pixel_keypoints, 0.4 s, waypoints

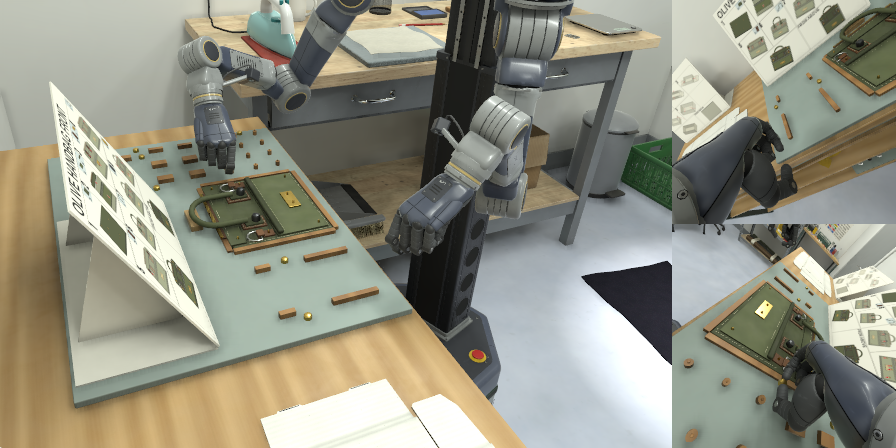R -229 -109 1257, -4 83 55, 36 53 -77, 2, tips 18 34 106, 18 57 108, 7 45 63, -10 43 56, -22 42 51. L 128 45 975, -4 84 55, 87 -23 43, 11, tips 18 -29 106, 17 -66 108, 6 -44 74, -9 -40 66, -21 -39 59. Base. Camera 640, 4 -84 -55

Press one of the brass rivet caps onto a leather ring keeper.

R398355477400434476403439481t501513493i503487492m500499501r500499500l501500501 L587443500587535501569545499t500500500i500500500m500500500r500500500l500500500 B500500500
